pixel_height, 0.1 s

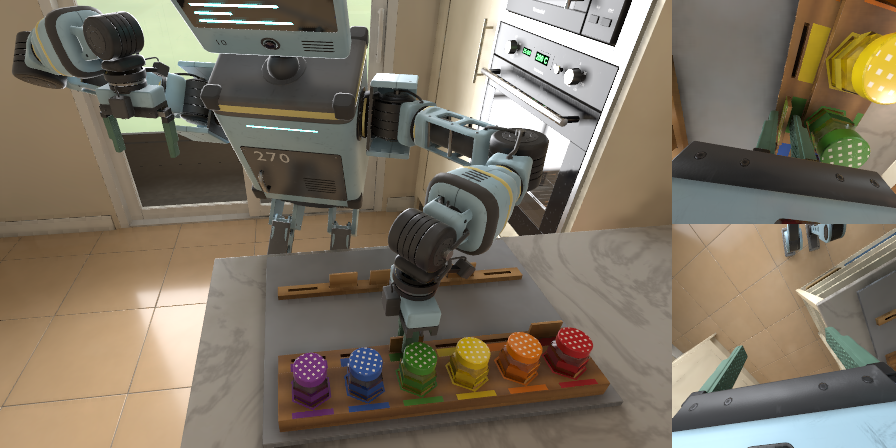R -380 353 762, 0 100 0, 98 0 -20, 110. L 119 550 446, 0 100 -1, 12 -1 -99, 18. Base. Camera 608, 0 58 82, 100 0 0

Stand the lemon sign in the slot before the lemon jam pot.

L406334069500500500500 B500500500
